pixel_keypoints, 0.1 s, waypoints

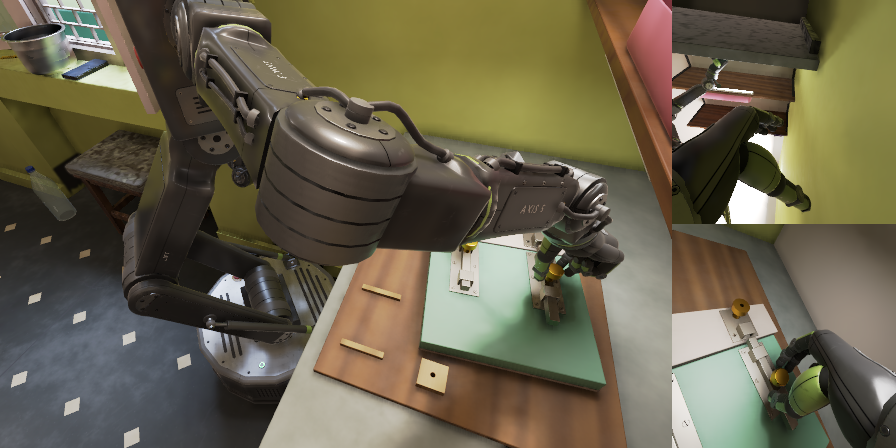R 347 72 558, 2 71 71, 95 -24 21, 34, tips 15 22 124, 24 71 125, 6 71 125, -10 40 62, -22 40 57. L -113 -273 1036, 44 -88 -18, -76 -47 45, 96, tips 15 12 123, 21 -106 124, 4 -106 125, -13 -107 122, -28 -104 102. Base. Camera 1344, -3 -70 -72

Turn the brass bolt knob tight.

R754486498714586478720550518t500500500i500500500m500500500r500499502l500500502 L444416499 B500500499
